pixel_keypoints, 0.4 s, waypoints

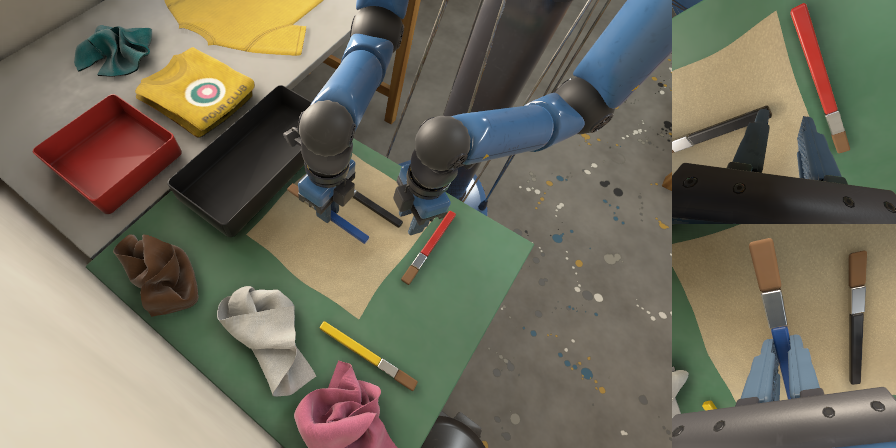R -16 -26 728, -1 47 88, 62 -69 38, 15. L 145 -9 739, -2 47 88, 34 84 -43, 32. Base. Camera 1503, 1 -47 -88

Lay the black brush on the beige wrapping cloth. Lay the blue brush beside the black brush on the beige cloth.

R510412533504476530513461526 L606458493600522496579494491 B500500500
